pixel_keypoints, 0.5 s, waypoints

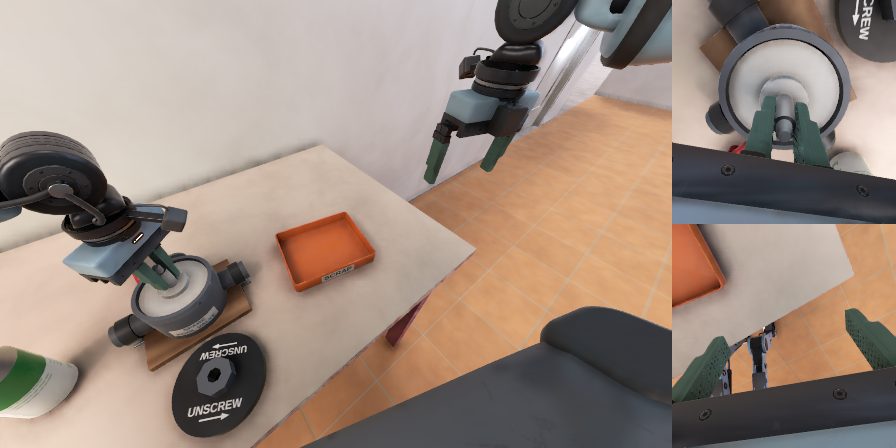R 217 -95 390, 0 70 72, 95 -22 22, 110. L -294 91 386, 1 70 72, -15 71 -69, 17. Base. Camera 464, 0 -70 -72

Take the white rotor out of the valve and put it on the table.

R658302499 L220488279289586345299568322
